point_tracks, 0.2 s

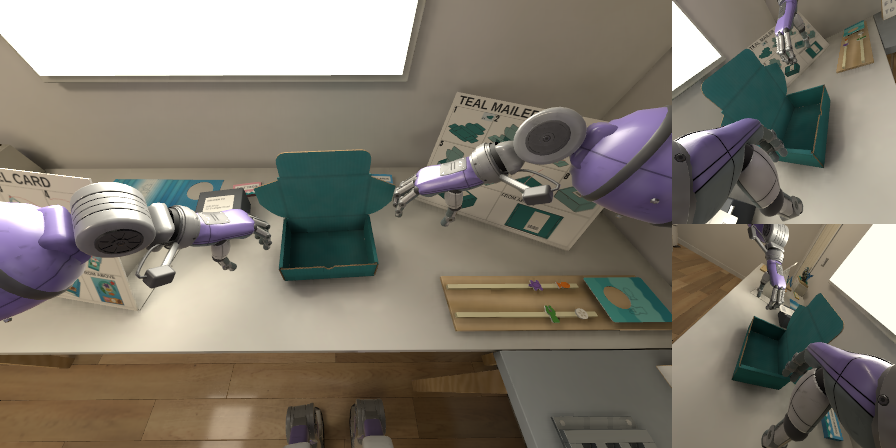R 180 -17 467, 0 59 80, -95 -25 19, 78, tips 15 0 124, 21 93 125, 4 93 125, -13 93 122. L -180 62 463, 0 60 80, -72 55 -41, 60, tips 15 -9 124, 21 -84 125, 4 -84 125, -12 -85 122. Base. Camera 1329, 0 -59 -80
0: (443.5, 169.3, 0.370)
1: (445.6, 220.5, 0.458)
2: (397.6, 209.0, 0.476)
3: (0.015, 0.000, 0.124)
4: (0.021, 0.093, 0.125)
5: (0.004, 0.093, 0.125)
6: (-0.013, 0.093, 0.122)
10: (224.8, 217.2, 0.366)
11: (230.0, 265.3, 0.446)
12: (264.4, 241.6, 0.479)
13: (0.015, -0.009, 0.124)
14: (0.021, -0.084, 0.125)
15: (0.004, -0.084, 0.125)
16: (-0.012, -0.085, 0.122)
base: (0.000, 0.000, 0.000)

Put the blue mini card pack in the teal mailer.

0: (457.6, 166.0, 0.380)
1: (456.5, 219.6, 0.463)
2: (410.4, 203.0, 0.490)
10: (224.6, 217.8, 0.366)
11: (230.1, 266.0, 0.446)
12: (264.3, 242.1, 0.479)
13: (0.016, -0.010, 0.124)
